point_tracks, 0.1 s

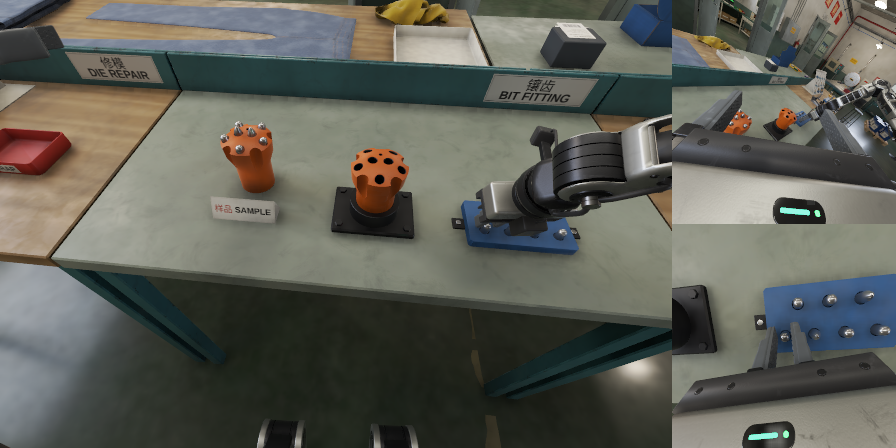R 264 -7 522, -1 25 97, 100 -2 2, 20. L -279 -170 283, 84 -38 38, 53 47 -70, 110. Base. Camera 450, 0 -61 -79
0: (533.7, 195.7, 0.405)
1: (477.1, 219.4, 0.521)
2: (500.0, 219.0, 0.522)
10: (-151.8, 63.0, 0.237)
11: (21.9, 44.2, 0.237)
12: (45.4, 36.9, 0.328)
base: (0.000, 0.000, 0.000)

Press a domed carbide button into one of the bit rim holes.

0: (533.0, 195.7, 0.405)
1: (479.3, 219.4, 0.521)
2: (497.5, 219.0, 0.522)
